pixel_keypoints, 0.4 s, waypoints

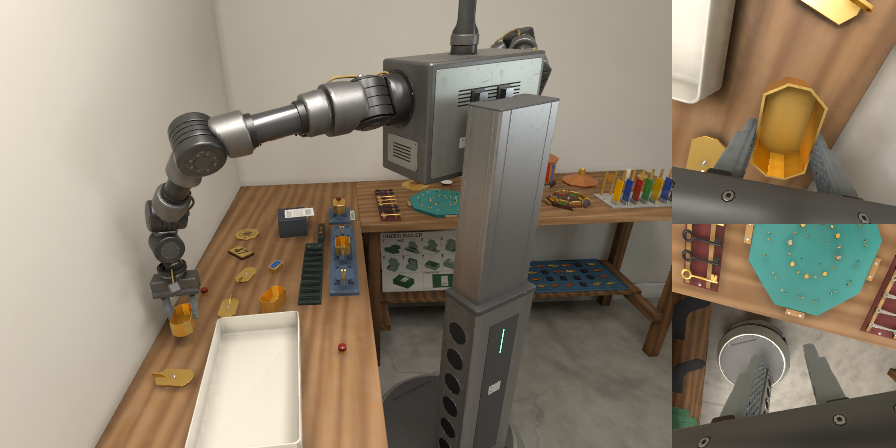R 431 -279 1633, 4 90 44, 88 -24 41, 40. L -402 239 1118, 4 90 43, -99 10 -12, 51. Base. Camera 762, -4 -90 -43

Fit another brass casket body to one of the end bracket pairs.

R612344500604393500616389500 L378539533374598533397595530 B500500500
